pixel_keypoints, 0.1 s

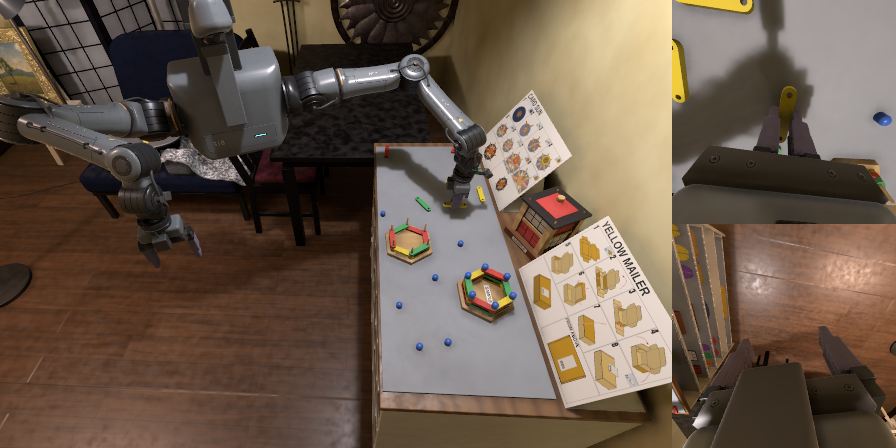R -410 83 931, 4 66 75, -96 24 -16, 94. L 439 -77 1328, 5 67 74, -13 74 -66, 17. Base. Camera 1011, -4 -66 -75

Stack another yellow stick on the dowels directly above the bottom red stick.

R323501500 L621426478615466483615460475 B500500500
